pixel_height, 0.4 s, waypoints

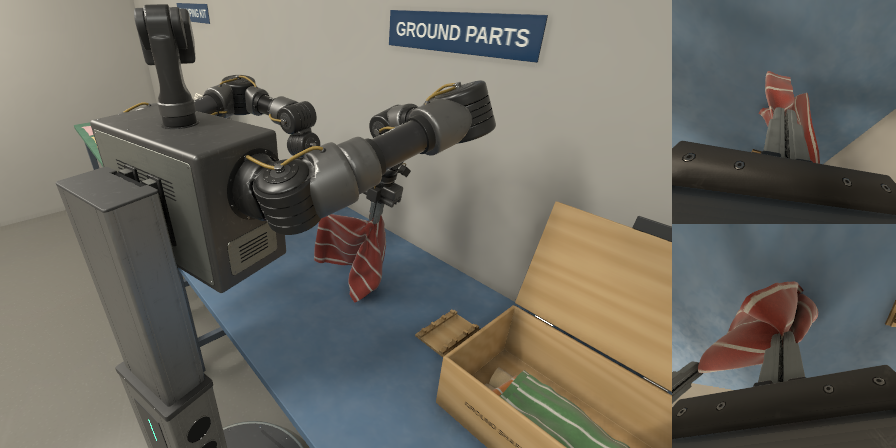R 103 564 1022, -13 99 11, 78 17 -61, 2. L -64 582 1096, 16 98 -12, 65 -1 76, 2. Base. Camera 803, -1 49 87, 100 1 0

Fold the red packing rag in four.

R379210261498500497498 L317204251496486500498 B500500500
